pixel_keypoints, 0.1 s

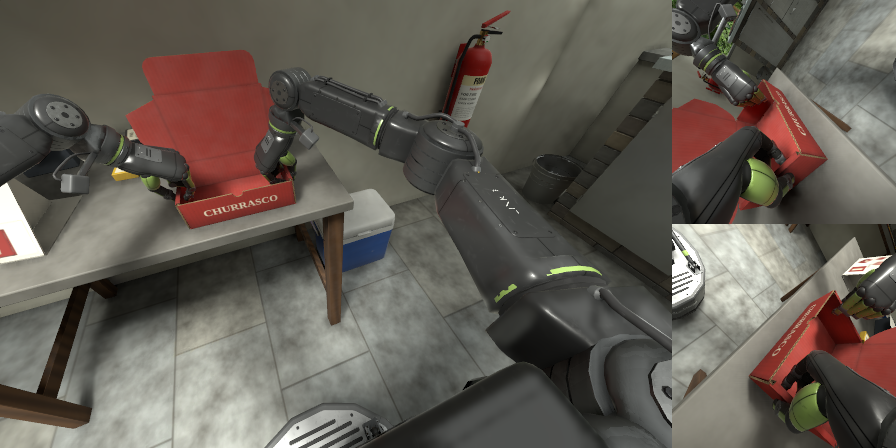R -123 -111 638, 22 37 90, -87 50 0, 0, tips 16 36 122, 17 55 122, 7 45 63, -10 42 57, -22 41 52. L -344 -60 566, -16 51 85, -93 22 -30, 0, tips 16 -39 122, 17 -57 123, 6 -45 63, -10 -43 56, -22 -41 51. Base. Camera 425, 0 -70 -72

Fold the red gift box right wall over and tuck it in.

R430386503455429503448435502t503527487i504477488m500500500r500500500l500501499 L323403508340462506350459506t505474487i504525488m500500500r500499500l501500501 B500500500
